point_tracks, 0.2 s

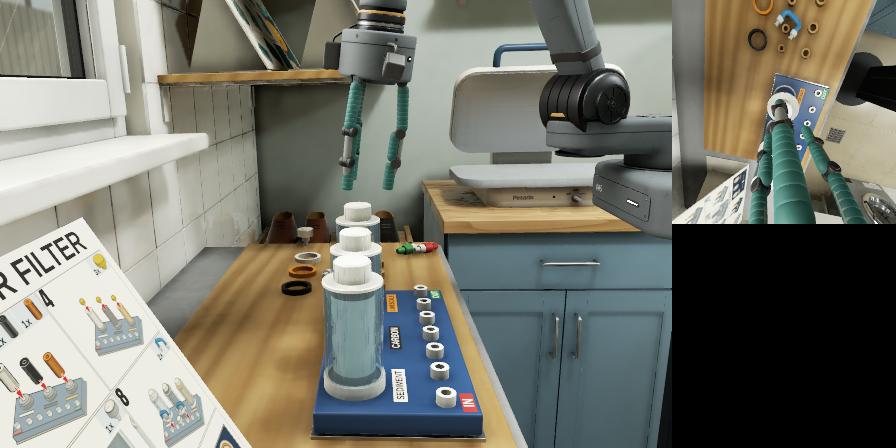R 39 -68 794, -10 95 30, 60 -19 78, 58. Base. Camera 1207, -3 -97 -24
0: (371.9, 91.1, 0.757)
1: (346.2, 179.3, 0.763)
2: (376.6, 172.8, 0.824)
base: (0.000, 0.000, 0.000)

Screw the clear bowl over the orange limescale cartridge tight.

0: (354.7, 95.0, 0.773)
1: (342.9, 183.6, 0.770)
2: (367.1, 175.3, 0.836)
